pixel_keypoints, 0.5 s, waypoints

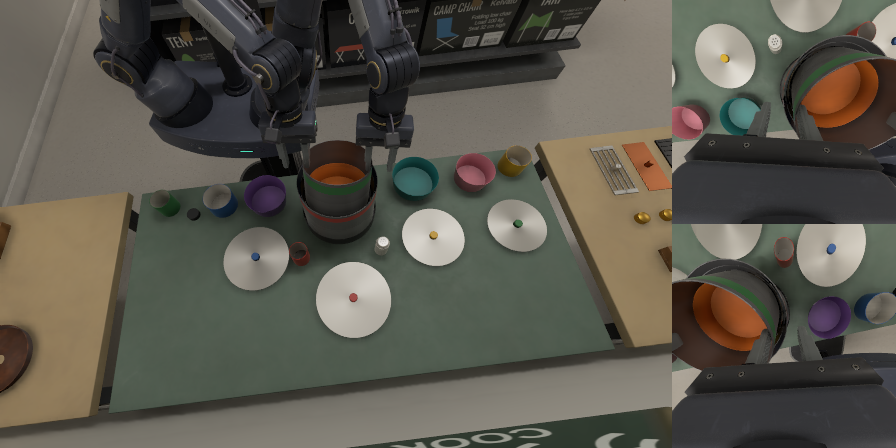R -92 -144 720, 5 57 82, -100 -2 8, 38. L 98 -135 709, 1 56 83, -100 -6 5, 38. Base. Camera 831, -4 -40 -92

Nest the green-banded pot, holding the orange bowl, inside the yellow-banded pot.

R455390625472440615453440613 L545392624531442611551443611 B500500500
